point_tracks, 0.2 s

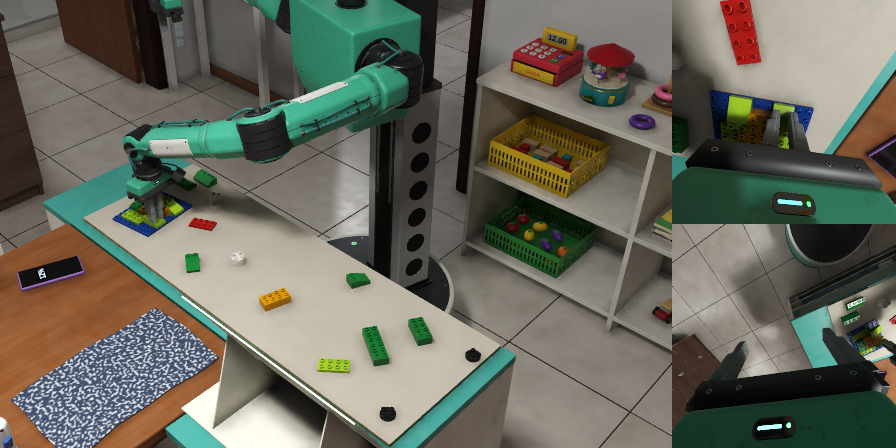R -451 -520 2238, 2 80 59, 51 50 -70, 110. L -449 -22 2032, 1 81 59, -57 49 -66, 13. Base. Camera 1224, -1 -81 -59
0: (164.7, -8.8, 2.167)
1: (162.5, 25.8, 2.283)
2: (179.8, 42.0, 2.192)
10: (147.6, 173.6, 1.961)
11: (150.1, 217.5, 2.021)
12: (159.5, 211.2, 2.043)
base: (0.000, 0.000, 0.000)

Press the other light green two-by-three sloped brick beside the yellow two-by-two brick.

0: (164.6, -8.8, 2.167)
1: (162.4, 25.8, 2.283)
2: (179.8, 42.0, 2.193)
10: (147.4, 173.0, 1.961)
11: (150.0, 216.9, 2.020)
12: (159.3, 210.7, 2.042)
